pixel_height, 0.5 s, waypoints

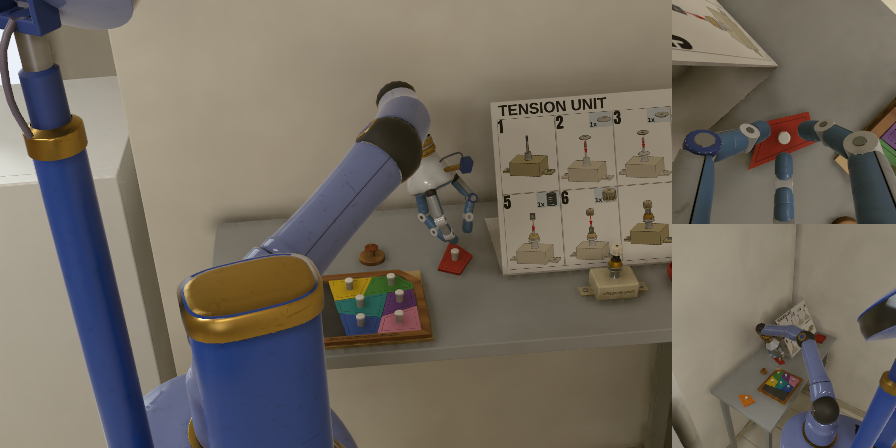R 146 933 1464, 35 88 -31, -90 23 -37, 30, tips 0 -23 146, 20 12 146, -20 11 146. Camera 994, -4 52 85, 100 7 0

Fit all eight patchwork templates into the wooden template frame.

R453244034502500500499t500501500i499499500m500500500
